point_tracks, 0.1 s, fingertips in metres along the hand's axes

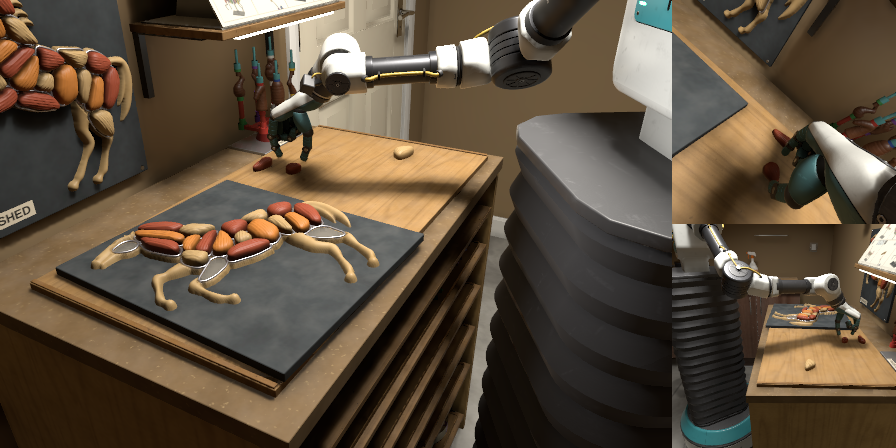R -91 -146 1148, 2 88 48, -92 -18 36, 25, tips 15 19 124, 15 75 125, 6 43 74, -10 40 66, -21 39 60. Base. Camera 471, -1 -88 -47
0: (287.1, 93.9, 1.091)
1: (300.3, 153.3, 1.140)
2: (280.6, 150.4, 1.156)
3 thumb: (0.015, 0.019, 0.124)
4 index: (0.015, 0.075, 0.125)
5 middle: (0.006, 0.043, 0.074)
6 ring: (-0.010, 0.040, 0.066)
7 little: (-0.021, 0.039, 0.060)
base: (0.000, 0.000, 0.000)

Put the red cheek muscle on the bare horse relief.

0: (287.2, 96.7, 1.094)
1: (300.3, 155.9, 1.143)
2: (280.9, 153.0, 1.159)
6 ring: (-0.010, 0.040, 0.067)
